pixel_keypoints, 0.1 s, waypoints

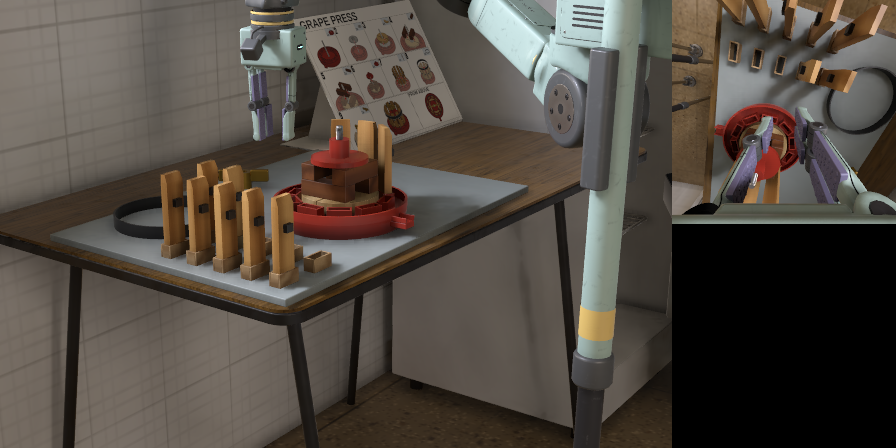R -90 -145 1670, 1 95 30, -92 -10 37, 28. Camera 554, -1 -95 -30

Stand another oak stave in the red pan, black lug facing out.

R420243491436365490409361493
